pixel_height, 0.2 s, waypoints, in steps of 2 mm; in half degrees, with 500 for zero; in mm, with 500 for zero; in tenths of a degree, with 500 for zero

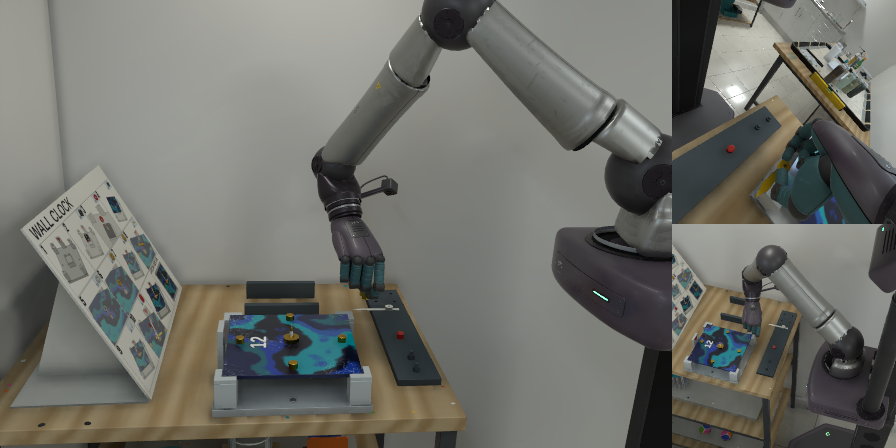R 64 417 974, 0 100 0, 41 0 -91, 4, tips 18 33 106, 18 59 108, 6 45 63, -10 41 57, -22 42 52. Base. Camera 1352, 1 28 96, 100 -4 0

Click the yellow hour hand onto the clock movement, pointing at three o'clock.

R331306468500500500496t500503498i501494497m500500500r500502499l500500500 B500500500
